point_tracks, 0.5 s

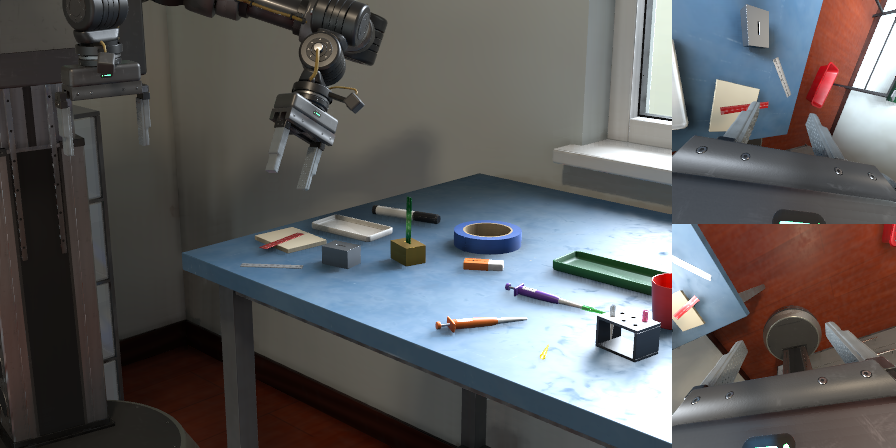R -354 -126 1597, 2 96 29, -85 17 -50, 110. L -77 -81 1683, -26 94 -23, -63 -35 -70, 66. Camera 533, -2 -96 -29
0: (99.3, 63.6, 1.563)
1: (145.3, 136.2, 1.630)
2: (64.5, 146.8, 1.564)
10: (307.7, 106.1, 1.711)
11: (270.3, 162.9, 1.653)
12: (305.1, 183.0, 1.713)

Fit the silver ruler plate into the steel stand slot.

0: (99.1, 63.4, 1.562)
1: (145.2, 136.0, 1.629)
2: (64.4, 146.6, 1.564)
10: (297.3, 112.4, 1.675)
11: (261.8, 180.4, 1.663)
12: (304.4, 188.9, 1.667)
